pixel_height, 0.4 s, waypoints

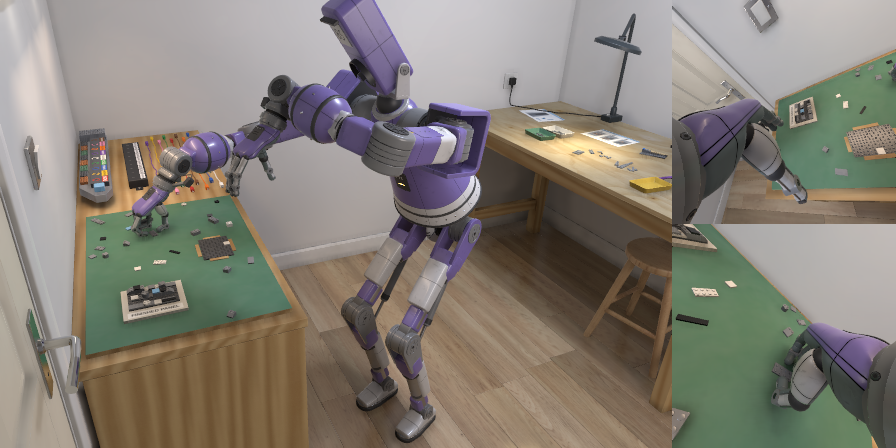R -527 757 1416, 0 100 0, -79 0 -61, 12, tips 18 28 107, 18 66 108, 7 44 74, -10 40 66. L -202 515 1226, 0 100 0, 74 0 67, 96, tips 15 12 123, 21 -106 124, 4 -106 125, -13 -107 122. Base. Camera 766, 0 46 89, 100 0 0

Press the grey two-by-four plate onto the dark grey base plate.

R152234007500500500493t500505500i500495500m500500500r500501499 L250181250 B500500500
